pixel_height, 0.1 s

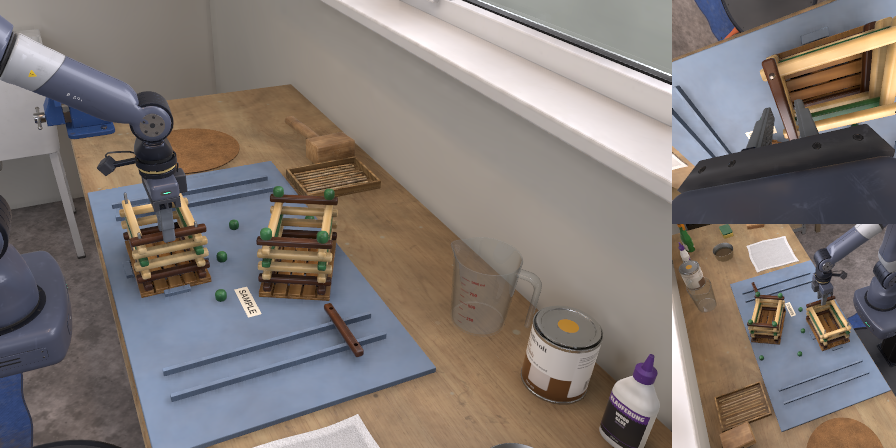R -300 652 1015, 0 100 1, -42 0 91, 32. Base. Camera 794, 1 53 85, 100 -2 0

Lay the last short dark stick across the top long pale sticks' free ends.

R172222160500489500508 B500500500
